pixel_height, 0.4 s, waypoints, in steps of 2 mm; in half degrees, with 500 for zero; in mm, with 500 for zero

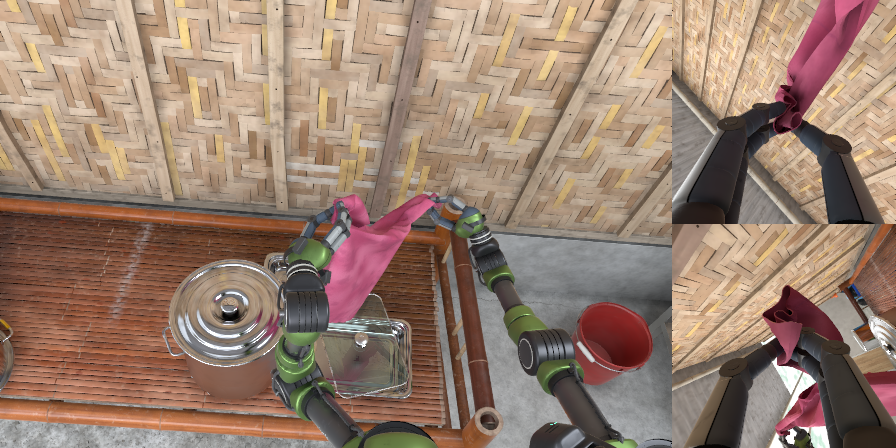R 363 1269 1034, -86 -10 49, -34 84 -42, 0, tips 0 -3 146, 12 6 147, -12 5 148. L 74 941 733, 49 -15 86, -76 41 51, 0, tips 0 6 146, 12 -7 148, -12 -6 147. Camera 1783, 6 80 60, 100 -7 0

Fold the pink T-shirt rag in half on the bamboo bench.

R447187286532507484500t500530479i500475486m500474485 L313218401504500502500t500469479i500526486m500524486
